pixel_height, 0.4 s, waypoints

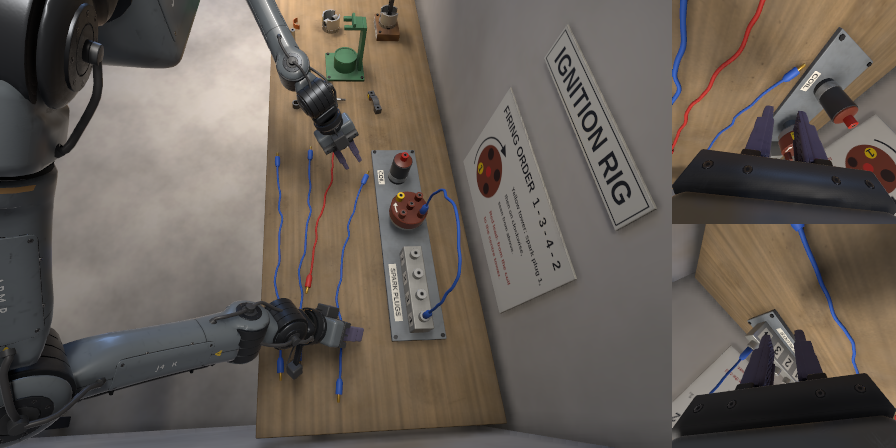R 79 816 131, 65 76 6, -73 59 35, 28. L 86 802 575, 46 87 -17, 84 -36 41, 28. Base. Camera 925, 5 90 43, 100 -6 0

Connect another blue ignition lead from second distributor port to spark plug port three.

R327337100467473539500 L329149105535522531500 B500500500
